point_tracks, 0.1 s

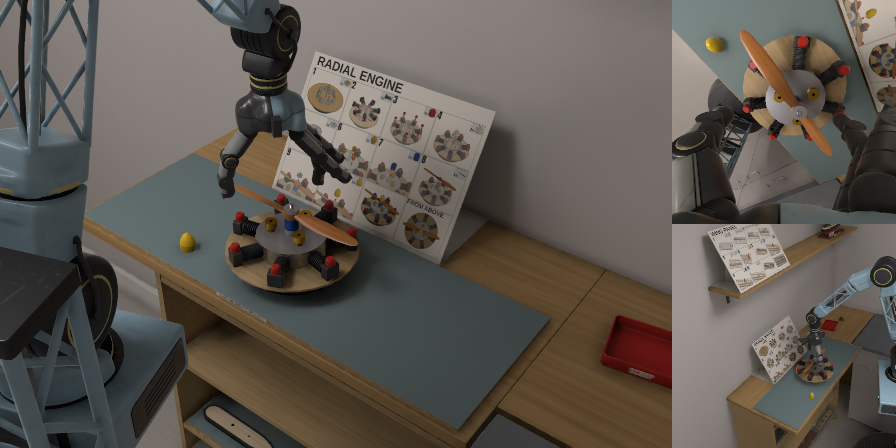R -108 -76 1382, 0 81 59, 97 -14 20, 135, tips 0 -80 176, 30 123 158, 0 78 178, -30 120 161. Base. Camera 1844, 1 -81 -59
0: (269.6, 117.8, 1.311)
1: (228.2, 185.0, 1.366)
2: (316.4, 173.5, 1.397)
3: (0.000, -0.080, 0.176)
4: (0.030, 0.123, 0.158)
5: (0.000, 0.078, 0.178)
6: (-0.030, 0.120, 0.161)
base: (0.000, 0.000, 0.000)

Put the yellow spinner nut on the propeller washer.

0: (253.0, 117.2, 1.318)
1: (218.7, 188.4, 1.362)
2: (292.6, 168.6, 1.416)
3: (0.000, -0.073, 0.176)
4: (0.030, 0.125, 0.157)
5: (0.000, 0.068, 0.178)
6: (-0.030, 0.125, 0.157)
